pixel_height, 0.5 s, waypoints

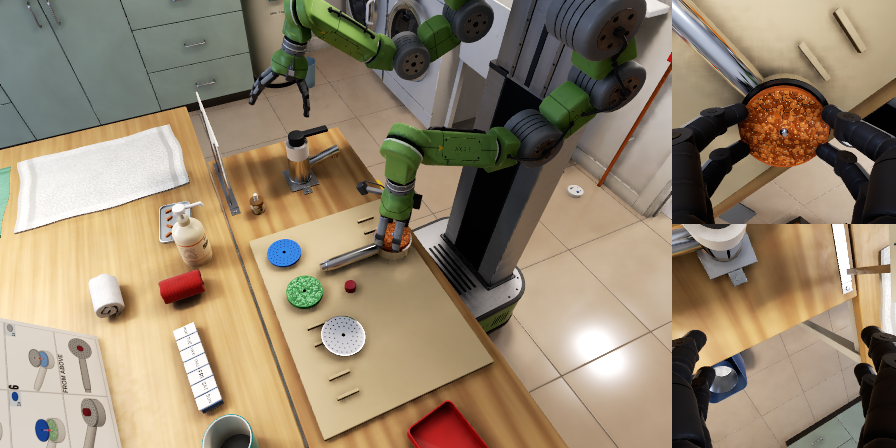R -161 658 1017, -32 95 -7, -94 -32 -7, 126, tips 18 -74 147, 18 74 147, -18 74 147, -18 -74 147. L 121 768 645, 0 100 0, 34 0 94, 60, tips 19 38 146, 18 -38 146, -18 -38 146, -18 38 146. Camera 825, -1 75 66, 100 2 0

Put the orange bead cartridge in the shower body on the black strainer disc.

Ri500500500m500500500 L393232057500500500504t500503500i500499500m500497500r500503500
